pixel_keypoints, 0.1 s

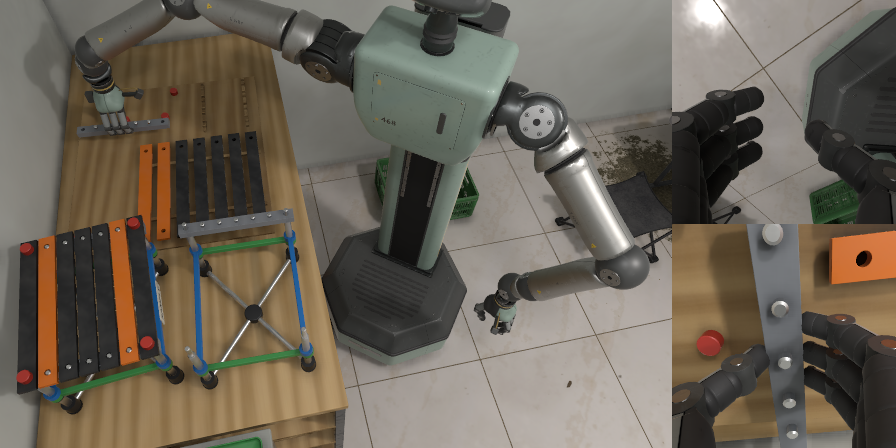R -626 -291 1534, -1 54 84, 14 83 -53, 19, tips 0 -18 143, 23 19 146, 0 19 146, -23 19 146. L 476 297 1609, 0 54 84, -89 -38 24, 30, tips 0 25 145, 23 -23 146, 0 -23 146, -23 -23 146. Base. Camera 2050, 0 -54 -84

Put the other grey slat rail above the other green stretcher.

R269304460285347461284356465t500532481i500479492m500482493r500480492 L663618500647638500659646501t500500499i500500500m500500500r500500500 B500500500
